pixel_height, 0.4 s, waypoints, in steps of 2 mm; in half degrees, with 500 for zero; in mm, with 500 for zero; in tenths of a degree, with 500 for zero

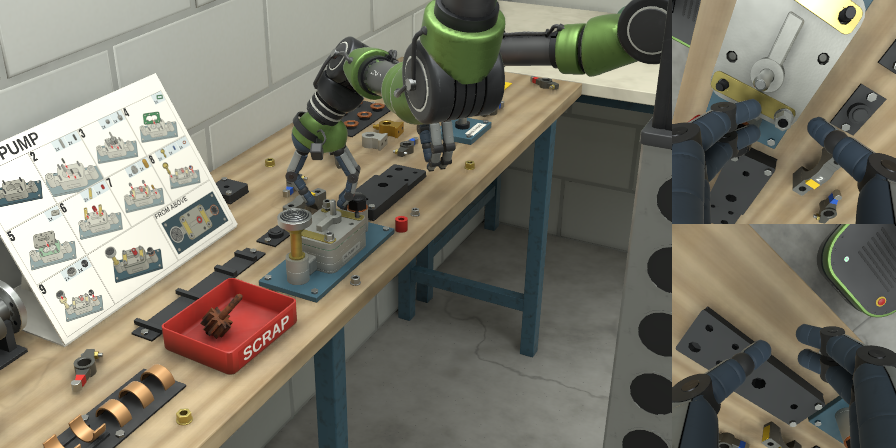R 155 697 1571, 0 100 0, 29 0 -96, 21, tips 0 -19 145, 12 18 146, -12 19 147. L -39 690 1408, 6 100 -1, -99 6 14, 38, tips 0 28 145, 12 -27 146, -12 -27 146. Base. Camera 1578, -2 47 88, 100 3 0

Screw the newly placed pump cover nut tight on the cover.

R432157440500500500499t500500500i500501500m500500500 L338185450500478477501t500500500i500500500m500500500
